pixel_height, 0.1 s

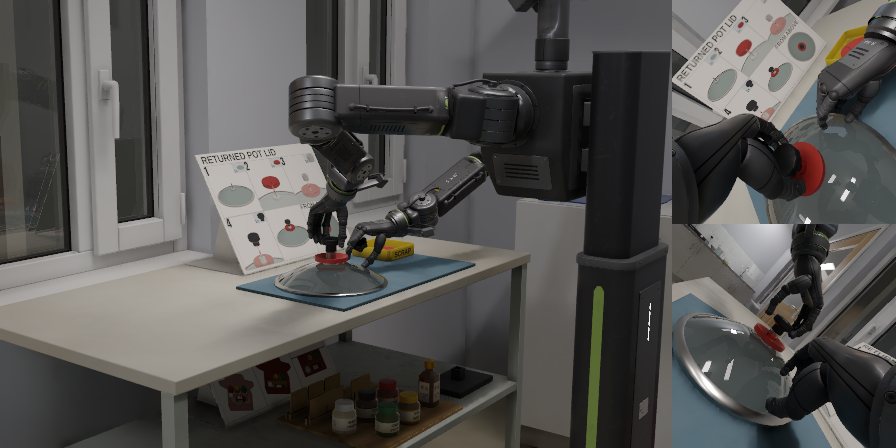R 48 450 2047, -48 85 -22, -77 -53 -35, 20, tips 12 16 104, 13 62 105, 5 36 62, -8 34 55, -18 32 50. L -5 391 1972, 2 100 -3, 56 -3 -83, 48, tips 12 -9 104, 17 -70 105, 3 -70 106, -10 -70 102, -23 -71 92. Base. Camera 494, 0 18 98, 100 0 0

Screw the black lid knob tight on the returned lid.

R355260042500500500501t501499501m500500499r500500500l500500500 L330238105501418502499t500500500i500500500m500500500r500500500l500500500 B500500500
